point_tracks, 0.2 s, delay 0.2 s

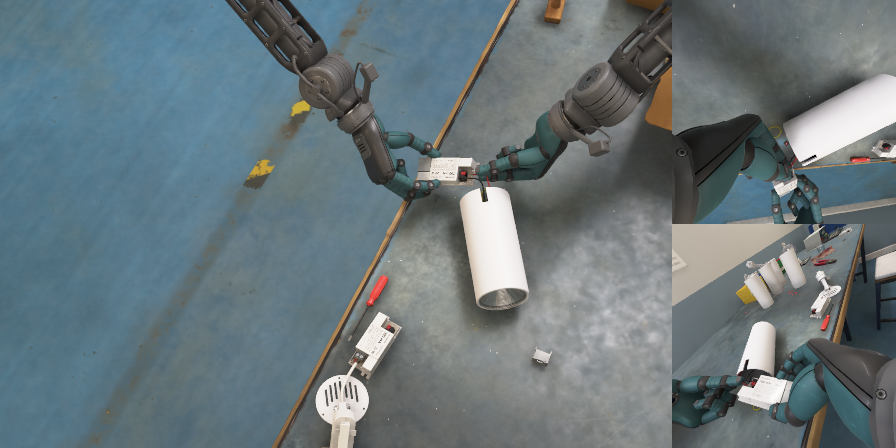R 154 -87 1520, 90 22 37, -13 96 -26, 34, tips 16 21 124, 25 70 125, 7 70 125, -10 44 56. L 237 -78 1486, -95 28 12, -23 -41 -88, 0, tips 11 -41 125, 17 -48 125, 7 -44 68, -10 -41 60. Base. Camera 1352, -8 -49 -87
0: (364.0, 151.3, 1.476)
1: (432.0, 153.9, 1.527)
2: (428.6, 185.2, 1.513)
3: (0.016, 0.021, 0.124)
4: (0.025, 0.070, 0.125)
5: (0.007, 0.070, 0.125)
6: (-0.010, 0.044, 0.056)
10: (559.4, 151.3, 1.472)
11: (484.5, 170.7, 1.478)
12: (485.6, 176.4, 1.495)
13: (0.011, -0.041, 0.125)
14: (0.017, -0.048, 0.125)
15: (0.007, -0.044, 0.068)
16: (-0.010, -0.041, 0.060)
base: (0.000, 0.000, 0.000)

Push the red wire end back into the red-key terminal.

0: (364.0, 151.5, 1.476)
1: (431.5, 158.4, 1.525)
2: (429.1, 180.9, 1.515)
3: (0.021, 0.060, 0.109)
4: (0.022, 0.049, 0.118)
5: (0.006, 0.052, 0.118)
10: (558.1, 150.0, 1.465)
11: (482.8, 169.4, 1.470)
12: (484.0, 175.2, 1.488)
13: (0.015, -0.049, 0.123)
14: (0.018, -0.044, 0.123)
15: (0.007, -0.044, 0.067)
